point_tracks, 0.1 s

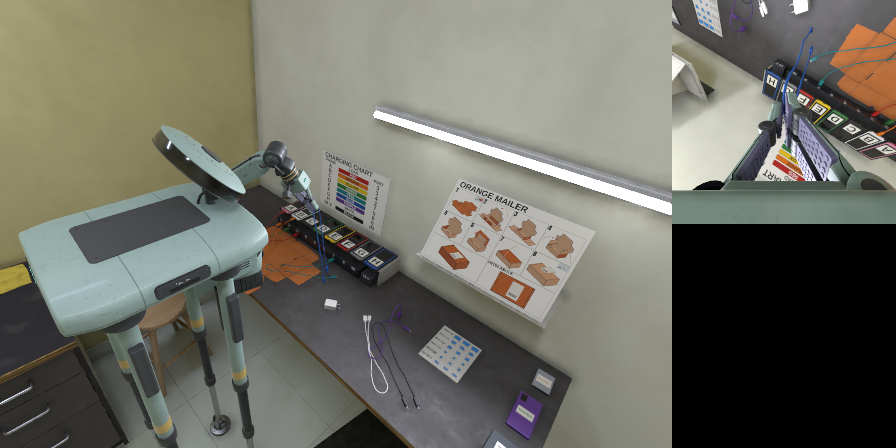R -85 -67 1276, 48 66 58, -82 11 56, 2. Base. Camera 1808, 8 -83 -55
0: (294.8, 181.4, 1.207)
1: (314.6, 204.6, 1.270)
2: (309.9, 205.5, 1.282)
base: (0.000, 0.000, 0.000)

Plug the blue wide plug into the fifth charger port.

0: (294.2, 181.2, 1.208)
1: (313.8, 204.3, 1.273)
2: (309.5, 205.0, 1.284)
